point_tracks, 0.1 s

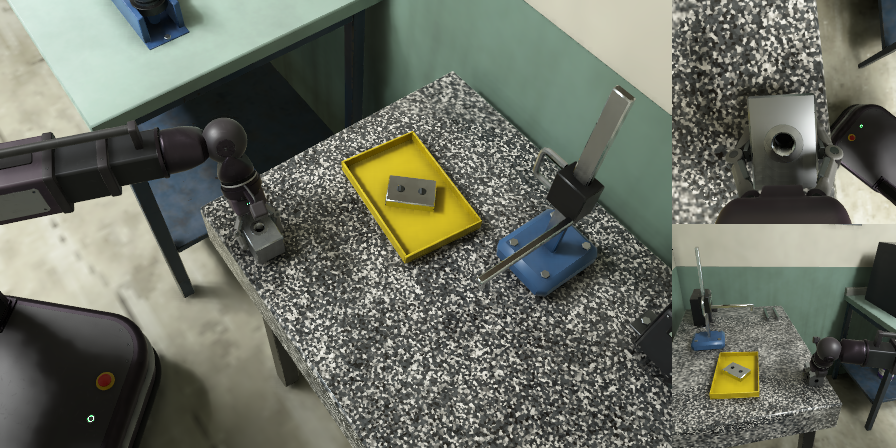R -132 23 1188, 25 82 52, -86 43 -26, 56. Camera 1037, -1 -54 -84
0: (238.6, 178.8, 1.126)
1: (279.6, 226.9, 1.198)
2: (241.6, 245.5, 1.178)

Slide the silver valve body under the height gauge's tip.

0: (246.7, 178.1, 1.121)
1: (287.1, 229.3, 1.184)
2: (253.8, 245.8, 1.167)
